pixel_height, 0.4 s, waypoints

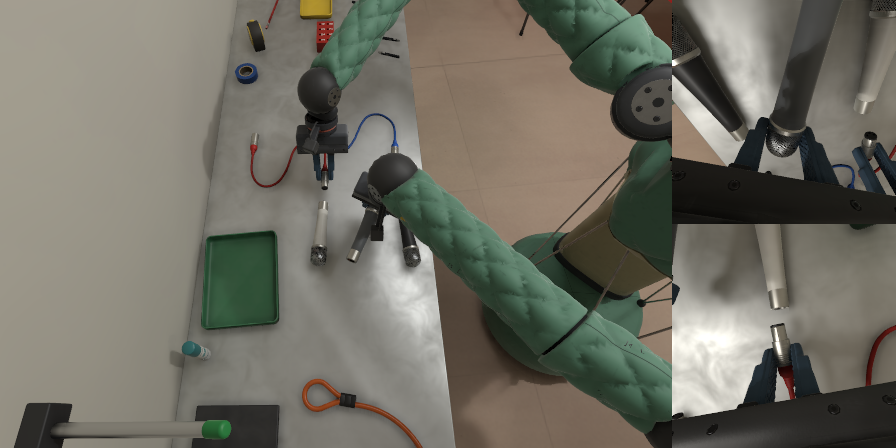R -52 805 516, 0 94 -34, -100 0 0, 18. L 63 789 418, -7 96 26, -90 -18 41, 35. Camera 855, -3 90 43, 100 3 0

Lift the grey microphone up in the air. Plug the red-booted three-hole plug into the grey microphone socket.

R329163081502481500482 L387204085497569503465
